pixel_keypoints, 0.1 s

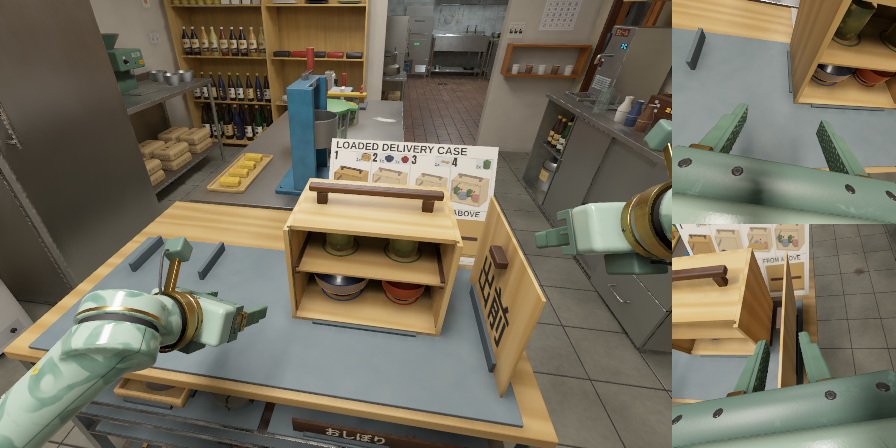R 292 20 422, -1 15 99, 100 -3 2, 36. L -161 128 522, 25 11 96, 95 19 -27, 82. Base. Head 9 33. Camera 1371, 0 -84 -55

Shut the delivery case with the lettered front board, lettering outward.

R793493555699519544744522530 L304631498393637492341612498 B500500500 E500501
